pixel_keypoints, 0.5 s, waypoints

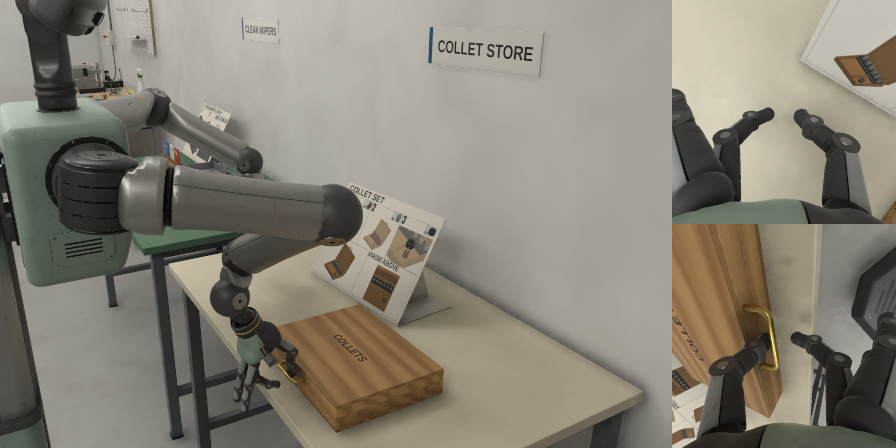R -116 324 1305, 38 78 49, -79 55 -26, 19, tips 0 -21 146, 23 99 132, 0 16 147, -23 99 132. L -160 72 1799, 24 69 68, 86 17 -48, 22, tips 0 21 145, 23 -102 129, 0 -19 146, -23 -103 129. Base. Camera 788, -1 -94 -34

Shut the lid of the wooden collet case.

R416655489450704490432724489t500500499i500503498m500504500r500505496 L432493500t500500500i500500500m500500500r500500500 B500500500
